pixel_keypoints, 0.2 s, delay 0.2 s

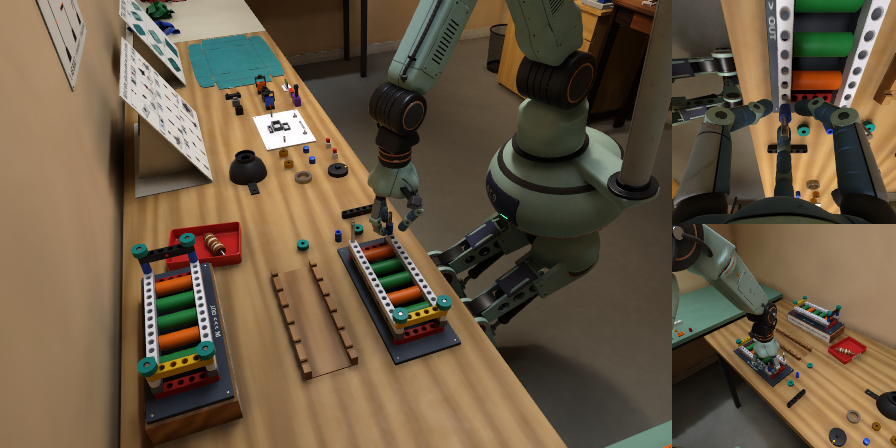R 110 -1 961, 3 77 63, -98 -10 17, 30, tips 0 -23 146, 19 12 146, -21 12 146. Base. Camera 683, -3 -77 -64

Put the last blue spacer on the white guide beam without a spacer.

R556412488568490488540486489t500499500i501501500m500500501 B500500500
